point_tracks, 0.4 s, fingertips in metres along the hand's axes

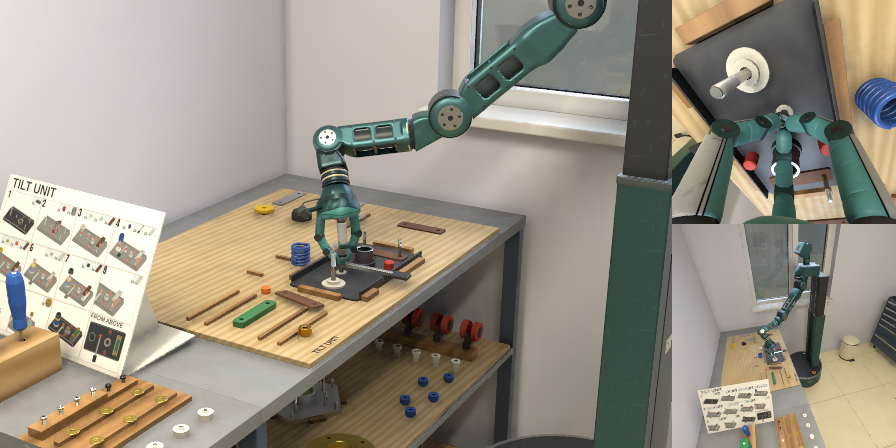R 10 69 2235, 6 95 29, -15 -28 95, 9, tips 0 -14 151, 10 6 150, -11 7 152. Base. Camera 1629, 0 -95 -33
0: (336.5, 201.5, 2.200)
1: (340.7, 257.2, 2.222)
2: (338.6, 253.1, 2.249)
3 thumb: (0.000, -0.014, 0.151)
4 index: (0.010, 0.006, 0.150)
5 middle: (-0.011, 0.007, 0.152)
base: (0.000, 0.000, 0.000)

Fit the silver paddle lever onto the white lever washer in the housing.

0: (337.1, 203.8, 2.202)
1: (341.5, 260.3, 2.218)
2: (338.6, 254.4, 2.256)
3 thumb: (0.000, 0.012, 0.135)
4 index: (-0.018, -0.010, 0.126)
5 middle: (0.020, -0.011, 0.125)
